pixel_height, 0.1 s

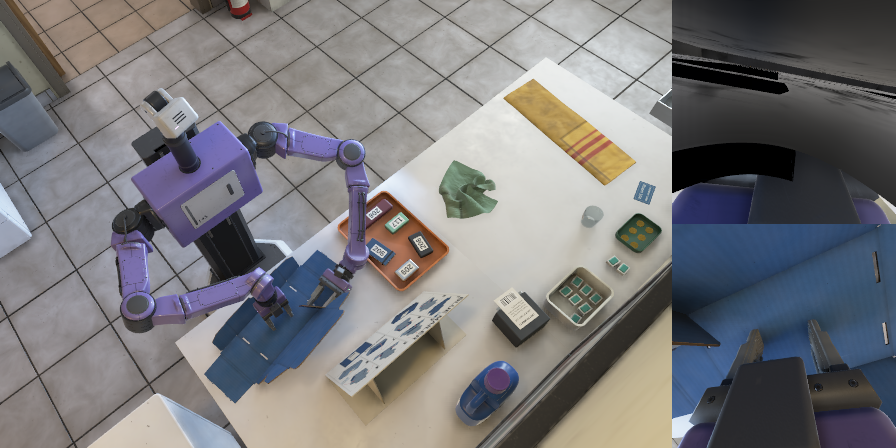R -311 1619 564, 16 97 -20, -78 0 -63, 60. L -188 1597 591, -62 26 -74, 77 0 -64, 50. Base. Camera 1637, -7 87 49, 100 8 0

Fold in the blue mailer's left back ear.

R280319010501500500499 L315307038500500500472
